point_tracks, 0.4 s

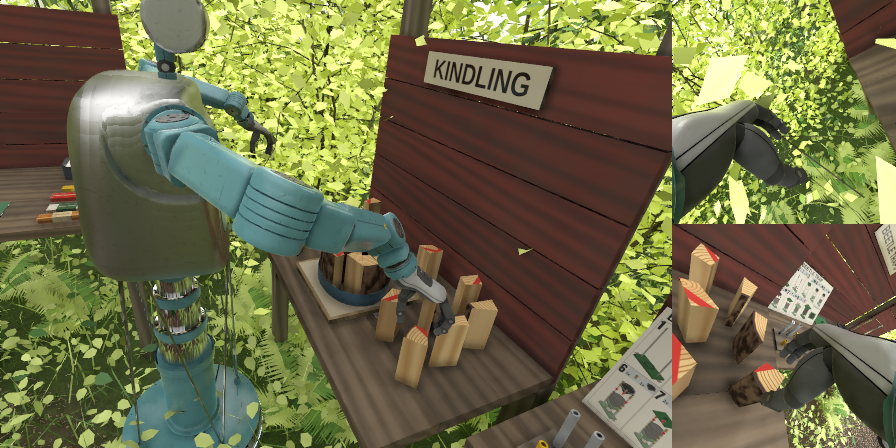R 175 205 775, -8 89 46, 97 18 -18, 61, tips 15 9 124, 21 85 126, 4 85 126. L -301 -285 1483, -8 88 46, -61 32 -72, 62, tips 15 -8 124, 21 -85 126, 4 -85 126. Base. Camera 1487, 8 -88 -46
0: (430.0, 273.7, 0.720)
1: (399.4, 316.4, 0.782)
2: (438.3, 325.2, 0.768)
3: (0.015, 0.009, 0.124)
4: (0.021, 0.085, 0.126)
5: (0.004, 0.085, 0.126)
10: (259.7, 121.7, 1.428)
11: (252.2, 153.8, 1.454)
12: (267.7, 150.1, 1.513)
13: (0.015, -0.008, 0.124)
14: (0.021, -0.085, 0.126)
15: (0.004, -0.085, 0.126)
base: (0.000, 0.000, 0.000)

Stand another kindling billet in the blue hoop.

0: (430.1, 275.3, 0.719)
1: (399.5, 317.9, 0.781)
2: (438.4, 326.6, 0.767)
3: (0.015, 0.008, 0.124)
10: (259.8, 121.7, 1.428)
11: (252.3, 153.8, 1.454)
12: (267.8, 150.1, 1.513)
